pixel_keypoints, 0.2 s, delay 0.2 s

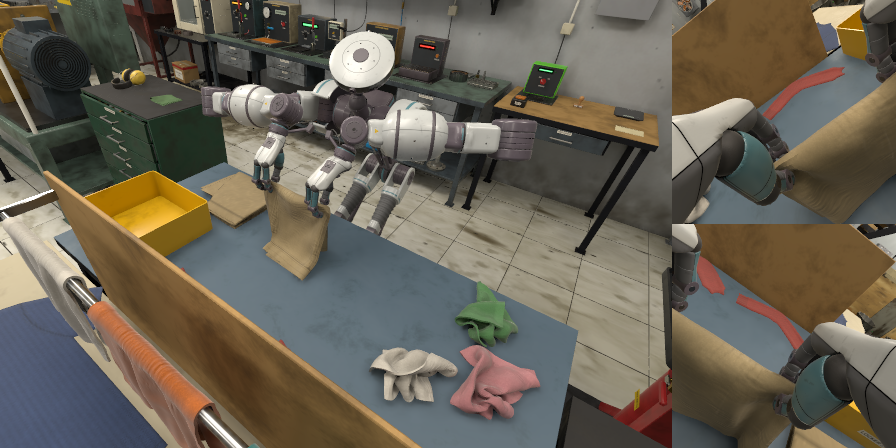R -219 -131 1176, -6 81 59, -54 47 -70, 4, tips 23 48 152, 30 72 154, 5 72 154. L -49 -48 1086, -6 80 60, 65 -42 63, 5, tips 23 -49 151, 30 -74 154, 6 -74 154. Base. Camera 825, 5 -79 -61

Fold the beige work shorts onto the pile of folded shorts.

R432359459435411459432413464t502524491i499482493m501492496 L485391454485444455482447460t502478491i499517493m500508496 B500500500
